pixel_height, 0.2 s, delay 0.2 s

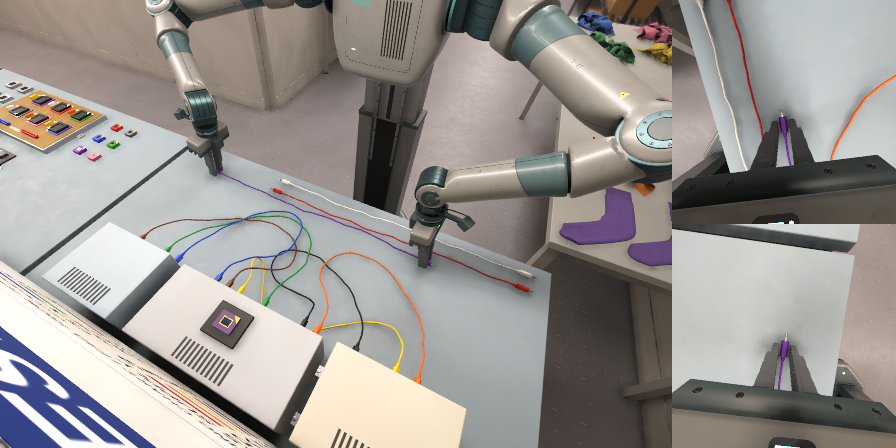R -410 715 802, -15 99 8, 48 0 88, 20. L 250 715 441, 14 99 -9, -54 0 -84, 20. Base. Camera 729, 1 78 62, 100 -1 0

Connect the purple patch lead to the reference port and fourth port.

R215169014500500501480 L424259013500500500480 B500500500
